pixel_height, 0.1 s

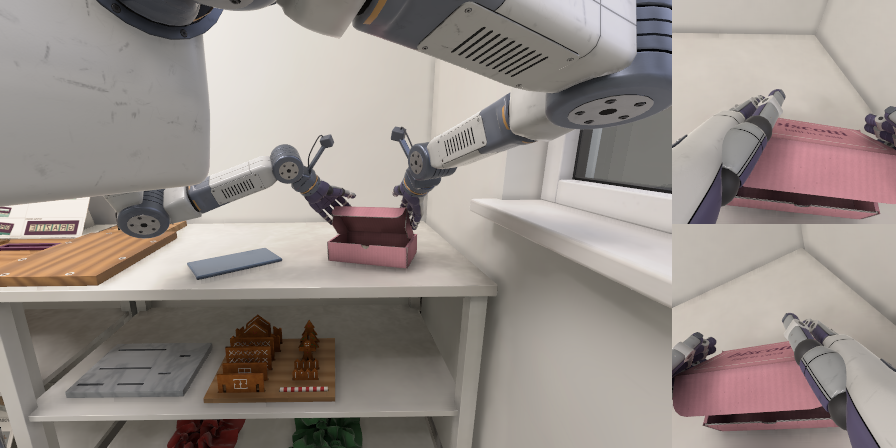R 107 172 775, -67 67 33, 59 21 78, 30, tips 56 104 74, 26 143 97, 5 154 102, -22 145 96, -40 120 89. L 42 185 810, 70 69 -18, -7 -18 -98, 30, tips 55 -104 74, 27 -144 97, 4 -153 102, -19 -146 96, -40 -123 85. Base. Camera 305, 0 24 97, 100 1 0

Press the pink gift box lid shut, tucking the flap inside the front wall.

R382216136499486487499t500500500i500500500m500500500r507494507l500502497 L351223108507514513500t500500501i500501500m500500500r503508509l500500500 B500500500
